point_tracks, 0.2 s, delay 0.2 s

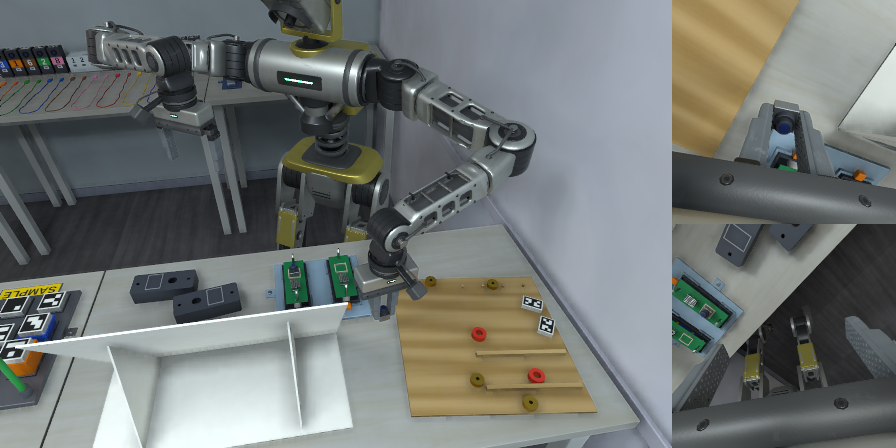R -292 -135 908, 2 77 63, -90 -25 34, 110. L 95 173 877, 2 78 62, -94 22 -25, 22. Base. Camera 772, -2 -77 -63
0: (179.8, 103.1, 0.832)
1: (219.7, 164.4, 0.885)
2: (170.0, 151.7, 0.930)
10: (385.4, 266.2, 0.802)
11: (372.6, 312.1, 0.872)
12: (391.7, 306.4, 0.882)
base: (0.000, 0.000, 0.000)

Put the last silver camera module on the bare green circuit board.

0: (179.9, 102.9, 0.832)
1: (219.7, 164.2, 0.885)
2: (170.0, 151.5, 0.930)
10: (356.0, 228.1, 0.870)
11: (348.8, 271.7, 0.944)
12: (362.1, 269.3, 0.949)
